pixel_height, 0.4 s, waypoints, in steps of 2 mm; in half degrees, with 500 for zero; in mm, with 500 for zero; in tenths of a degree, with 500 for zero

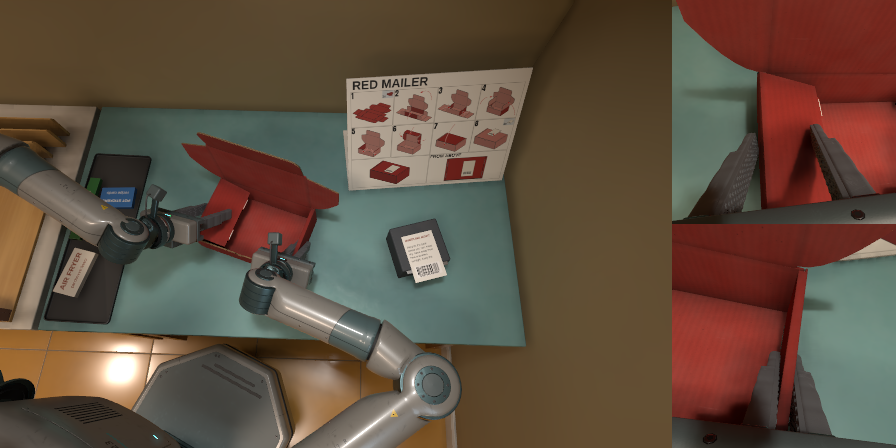R -86 929 283, 22 78 58, 95 -4 -31, 10. L -298 879 357, 37 76 53, 92 -22 -32, 59. Base. Camera 1759, 0 94 35, 100 0 0

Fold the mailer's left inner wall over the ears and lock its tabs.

R300243423498501499498 L216214427506501520481 B500500500
